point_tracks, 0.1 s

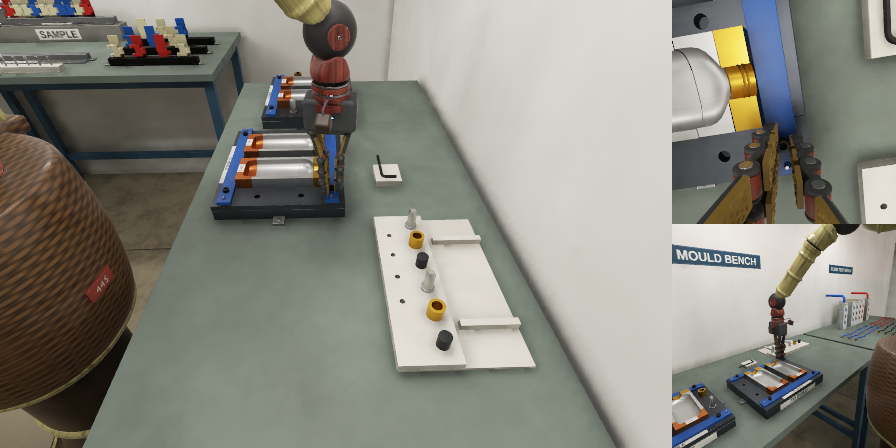R -8 -86 721, 0 74 67, 100 6 -7, 10. Camera 481, -1 -74 -67
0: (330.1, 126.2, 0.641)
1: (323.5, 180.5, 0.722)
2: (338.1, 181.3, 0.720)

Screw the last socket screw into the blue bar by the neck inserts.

0: (330.4, 126.3, 0.640)
1: (326.9, 179.4, 0.725)
2: (335.2, 182.4, 0.717)
